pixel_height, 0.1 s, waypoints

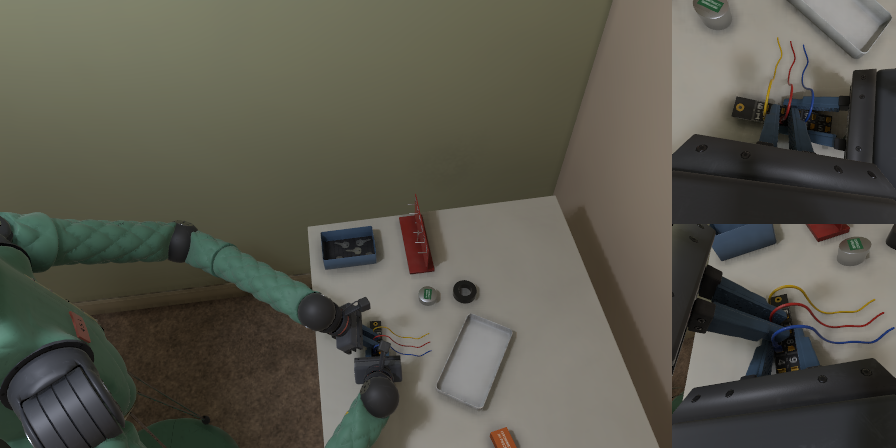R -23 1408 667, -1 57 82, 100 -1 2, 29. L -28 1386 680, 62 79 0, 1 -1 -100, 14. Camera 1426, -7 79 61, 100 9 0

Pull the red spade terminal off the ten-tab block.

R376350006500500501471 L374340040501500500486
